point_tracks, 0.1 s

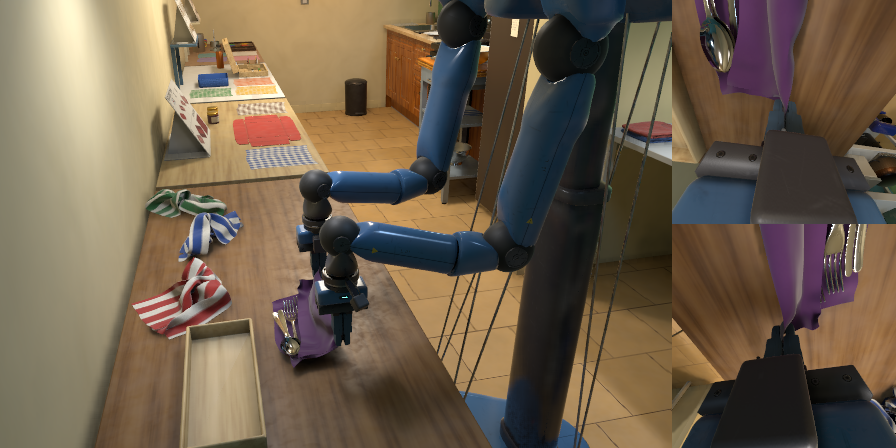R -41 118 1348, 2 91 42, -98 10 -17, 6. L 11 225 1116, 2 91 42, 98 -10 18, 6. Base. Camera 1540, -2 -91 -42
0: (316.5, 226.9, 1.298)
1: (323.4, 271.4, 1.350)
2: (312.6, 272.6, 1.346)
10: (339.8, 283.9, 1.066)
11: (347.2, 334.8, 1.119)
12: (334.3, 336.7, 1.114)
base: (0.000, 0.000, 0.000)

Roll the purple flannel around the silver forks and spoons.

0: (320.6, 231.3, 1.304)
1: (326.9, 275.5, 1.356)
2: (317.1, 276.7, 1.352)
10: (344.6, 289.0, 1.073)
11: (351.5, 339.4, 1.126)
12: (339.0, 341.2, 1.121)
